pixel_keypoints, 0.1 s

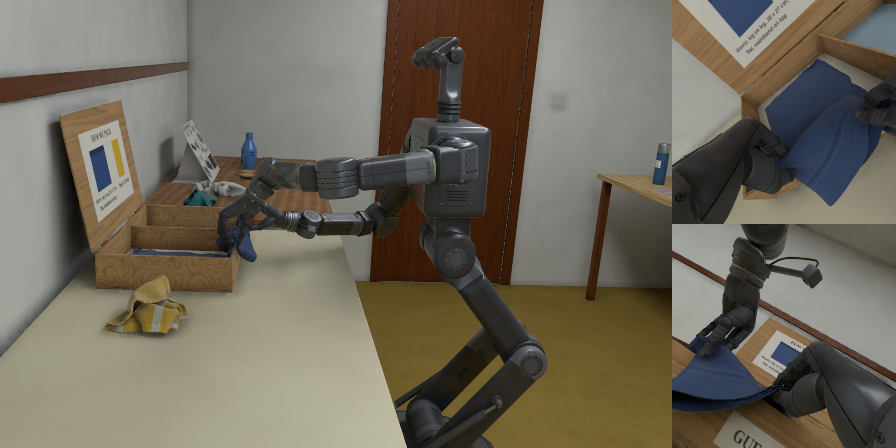R -281 1 2020, -85 44 -27, -32 -86 -39, 0, tips 14 33 125, 21 47 125, 3 48 126, -13 47 122, -28 48 109. L -286 45 1895, -5 97 24, 100 3 8, 7, tips 15 -31 125, 22 -53 126, 4 -55 126, -13 -53 122, -28 -49 110. Base. Camera 1447, 5 -97 -24

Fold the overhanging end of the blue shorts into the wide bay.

R441473500408505501403493499t507543477i496478488m502487493r500501500l500501500 L398459499401521500394521500t501491498i499506498m500503498r501502499l500500500 B500500500
